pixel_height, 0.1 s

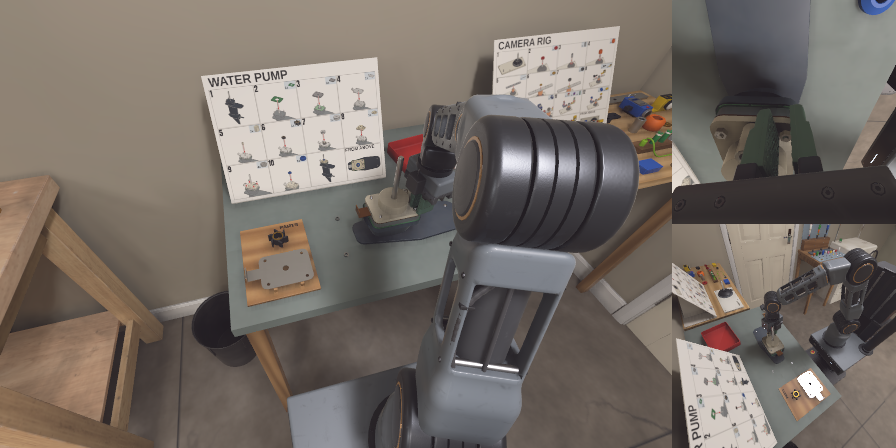R 186 494 494, -3 100 1, 46 3 -89, 15. Base. Head -14 49. Camera 590, 0 75 66, 100 0 0

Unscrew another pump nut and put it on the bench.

R422205096499548501501 B500500500
